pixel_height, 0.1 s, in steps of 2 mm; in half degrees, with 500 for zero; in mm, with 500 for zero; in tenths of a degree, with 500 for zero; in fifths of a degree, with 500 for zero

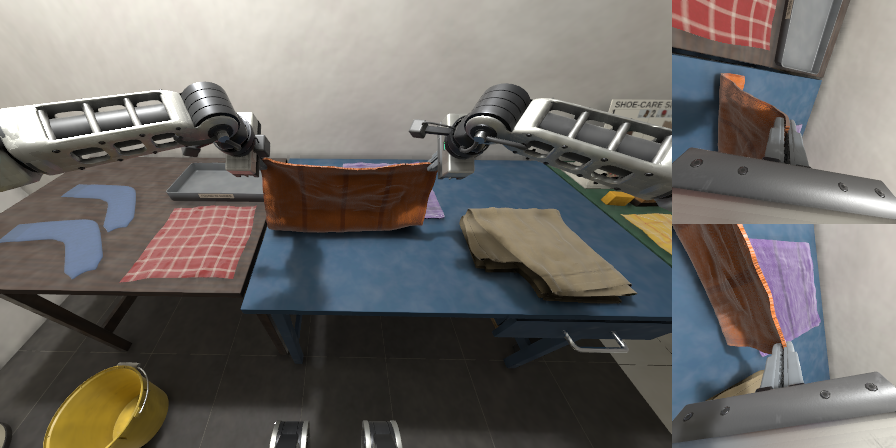R 228 274 469, 1 76 65, 2 -65 76, 3. L -176 274 476, 1 76 65, 1 -65 76, 3. Base. Head 0 45. Camera 1287, 0 71 71, 100 0 0

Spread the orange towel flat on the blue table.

R432174498499500500497 L261173498499500500502 B500500500 E500500
